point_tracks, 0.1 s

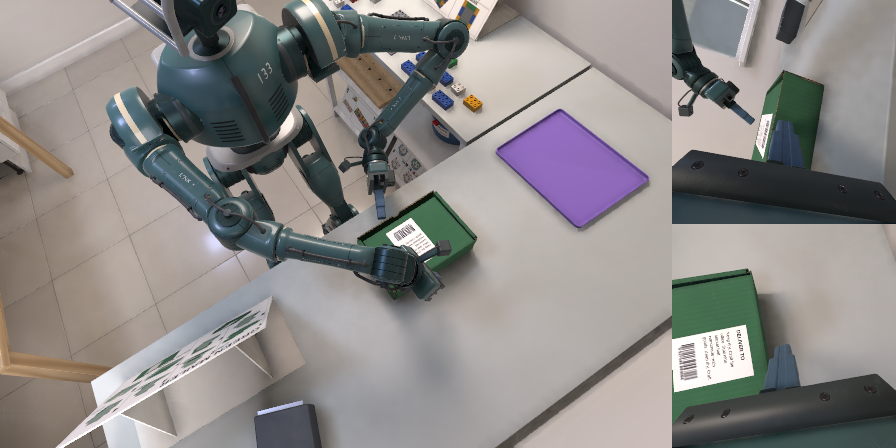R 218 119 869, 59 22 78, 49 66 -56, 0. L 116 -25 998, 8 96 -26, 3 26 97, 0. Base. Camera 1765, -14 -43 -89
0: (409.2, 269.9, 0.776)
1: (430.4, 273.5, 0.875)
2: (436.1, 280.1, 0.864)
10: (375.1, 169.7, 1.030)
11: (380.0, 214.4, 1.008)
12: (380.6, 212.2, 0.989)
base: (0.000, 0.000, 0.000)

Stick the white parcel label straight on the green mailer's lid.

0: (409.1, 274.4, 0.802)
1: (429.9, 277.7, 0.900)
2: (435.4, 284.2, 0.889)
10: (375.6, 170.1, 1.029)
11: (380.1, 214.9, 1.007)
12: (380.8, 212.7, 0.988)
